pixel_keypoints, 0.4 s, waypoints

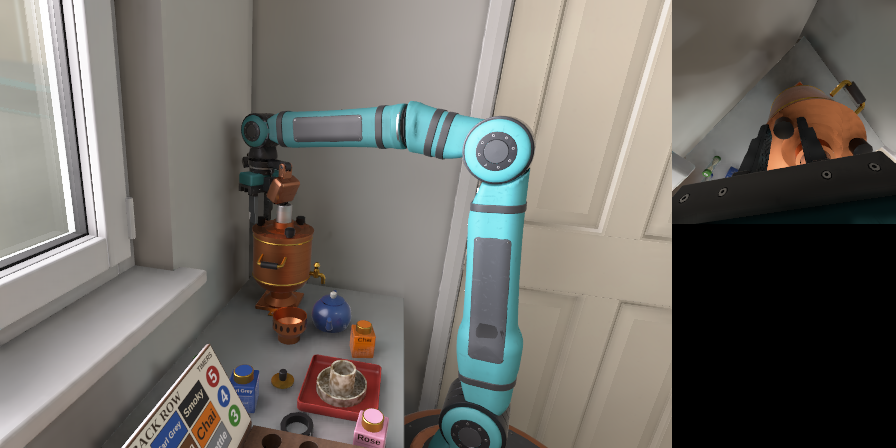R -199 -19 1050, -8 95 30, 62 -19 76, 35. Camera 558, 8 -95 -30

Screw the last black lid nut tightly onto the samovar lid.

R426421500421490512427487487
